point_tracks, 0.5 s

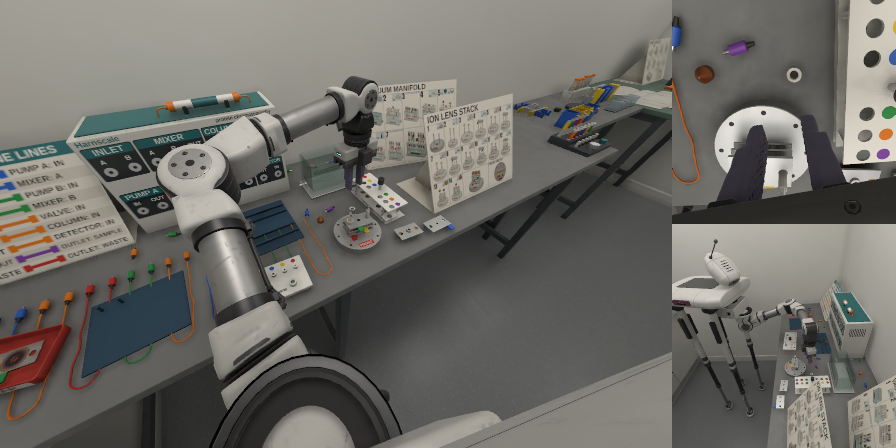R 51 -119 641, 0 71 71, 78 -44 44, 28. Base. Camera 505, 0 -70 -71
0: (355.5, 141.0, 0.556)
1: (346.5, 184.6, 0.631)
2: (359.1, 178.5, 0.652)
base: (0.000, 0.000, 0.000)

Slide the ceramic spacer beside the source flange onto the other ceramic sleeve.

0: (354.2, 165.9, 0.632)
1: (346.2, 202.1, 0.707)
2: (357.5, 196.0, 0.728)
